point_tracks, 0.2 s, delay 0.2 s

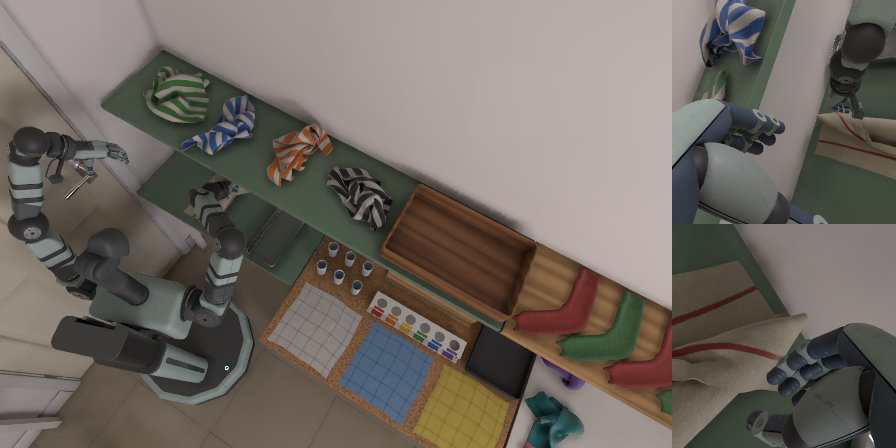R -421 -121 1511, -7 41 91, 30 -86 42, 23, tips 13 22 104, 18 57 106, 3 58 105, -10 57 102. L -655 -166 1105, -9 36 93, -86 43 -25, 81, tips 13 10 103, 18 -89 104, 3 -90 105, -11 -90 102. Base. Camera 1431, 6 -42 -91
0: (222.0, 176.1, 1.402)
1: (225.6, 196.7, 1.502)
2: (230.2, 187.6, 1.520)
3: (0.013, 0.022, 0.104)
4: (0.018, 0.057, 0.106)
5: (0.003, 0.058, 0.105)
6: (-0.010, 0.057, 0.102)
10: (85.9, 142.2, 0.993)
11: (89.2, 172.2, 1.092)
12: (124.7, 158.3, 1.118)
13: (0.013, 0.010, 0.103)
14: (0.018, -0.089, 0.104)
15: (0.003, -0.090, 0.105)
16: (-0.011, -0.090, 0.102)
base: (0.000, 0.000, 0.000)

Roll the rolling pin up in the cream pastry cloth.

0: (240.2, 174.8, 1.419)
1: (243.2, 195.4, 1.519)
2: (246.6, 186.1, 1.537)
6: (-0.011, 0.057, 0.102)
10: (86.2, 142.2, 0.993)
11: (89.5, 172.2, 1.092)
12: (125.0, 158.4, 1.118)
